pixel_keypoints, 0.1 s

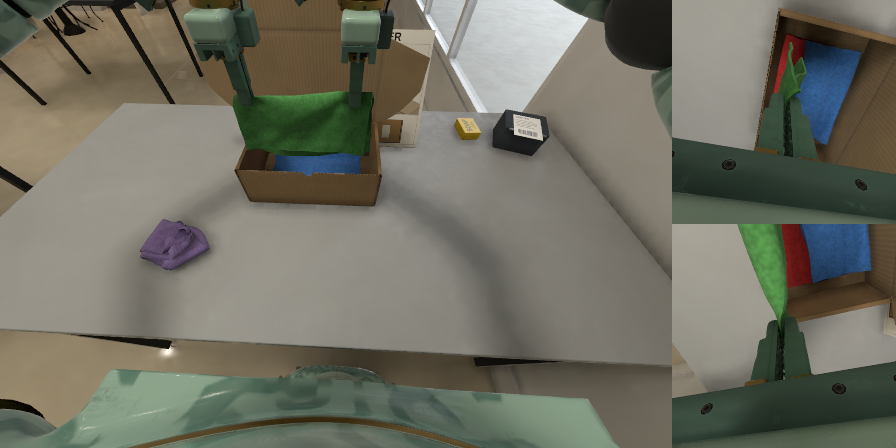R 33 -222 396, 0 56 83, 6 -83 56, 4. L -160 -227 399, 0 56 83, 6 -83 56, 4. Base. Head 3 56. Camera 475, 0 -56 -83

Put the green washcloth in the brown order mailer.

R522171529517311527517303519 L380167521411299513408307521 B500500500
